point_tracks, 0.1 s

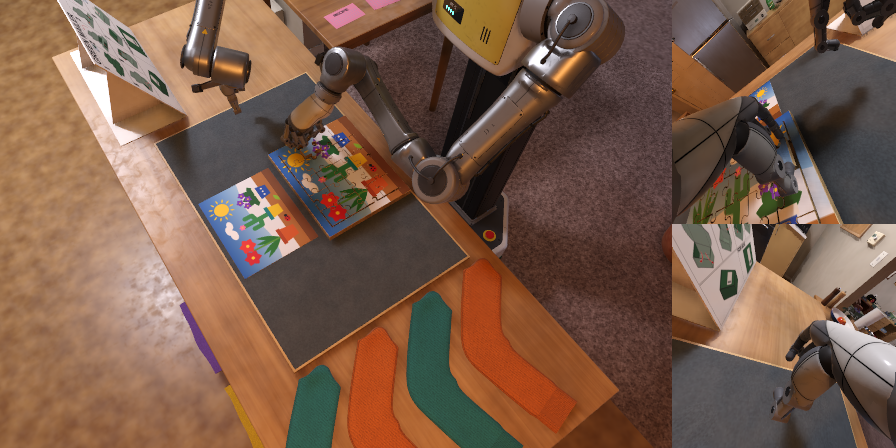R -268 -323 1304, 0 50 87, -26 -84 48, 29, tips 15 19 122, 16 82 123, 7 47 80, -11 43 71. L -83 -214 1279, -1 49 87, 81 -51 29, 26, tips 15 -21 123, 17 -78 124, 7 -49 69, -11 -46 61. Base. Camera 1896, 0 -49 -87
0: (223.5, 64.0, 1.200)
1: (233.9, 106.3, 1.292)
2: (230.9, 92.7, 1.316)
3: (0.015, 0.019, 0.122)
4: (0.016, 0.082, 0.123)
5: (0.007, 0.047, 0.080)
6: (-0.011, 0.043, 0.071)
10: (300.6, 107.3, 1.174)
11: (310.2, 135.4, 1.286)
12: (295.3, 143.6, 1.272)
13: (0.015, -0.021, 0.123)
14: (0.017, -0.078, 0.124)
15: (0.007, -0.049, 0.069)
16: (-0.011, -0.046, 0.061)
base: (0.000, 0.000, 0.000)

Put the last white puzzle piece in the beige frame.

0: (223.5, 64.0, 1.200)
1: (234.0, 106.4, 1.292)
2: (230.9, 92.6, 1.316)
3: (0.014, 0.019, 0.122)
10: (300.6, 107.0, 1.175)
11: (307.8, 136.2, 1.285)
12: (297.8, 141.8, 1.276)
13: (0.016, -0.034, 0.119)
14: (0.019, -0.065, 0.119)
16: (-0.011, -0.046, 0.060)
